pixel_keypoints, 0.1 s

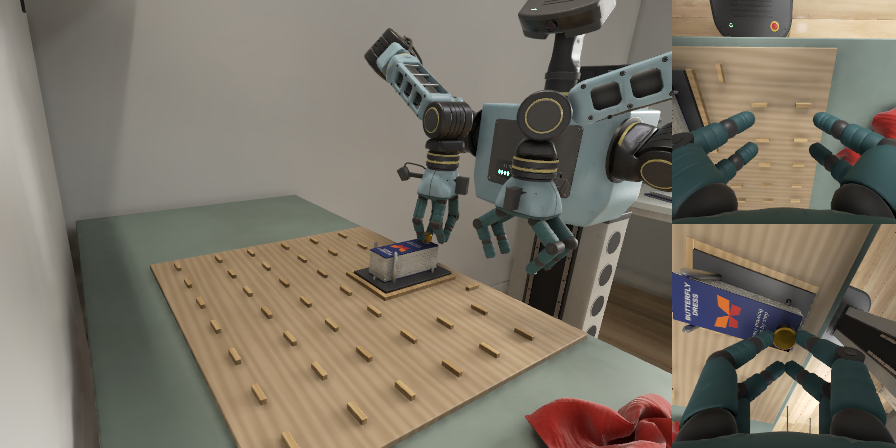R 194 22 803, -3 95 31, 62 -23 75, 19, tips 19 -17 131, 19 18 131, -19 8 128, -19 -6 127. L 279 60 626, -3 95 31, 54 28 -80, 54, tips 19 35 118, 19 -35 118, -19 -35 118, -19 35 118. Base. Camera 357, 3 -95 -31

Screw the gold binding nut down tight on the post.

R598426491586517508598516477t500509497i500486495m500499500r500501500 L692443501702571497657544503t500499500i500500500m500500500r500500500 B500500500
